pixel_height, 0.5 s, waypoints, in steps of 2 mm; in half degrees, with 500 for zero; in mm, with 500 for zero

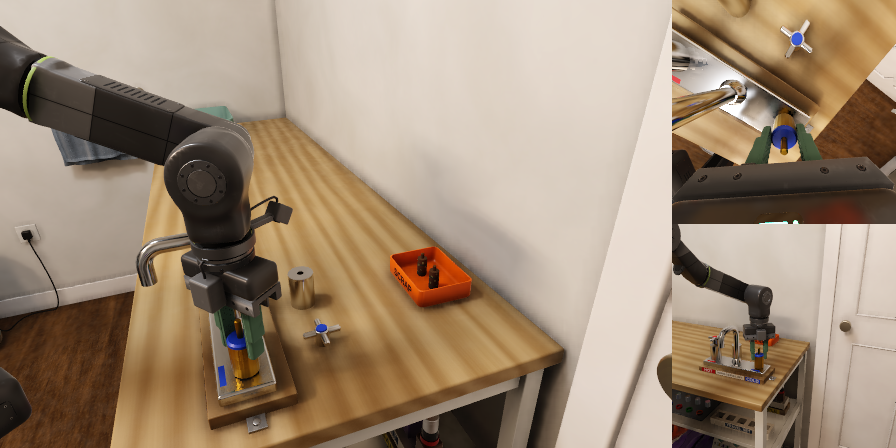R -134 358 413, 0 100 0, 84 0 -54, 34. Camera 1262, -2 44 90, 100 5 0

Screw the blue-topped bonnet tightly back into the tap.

R240341452500504500514
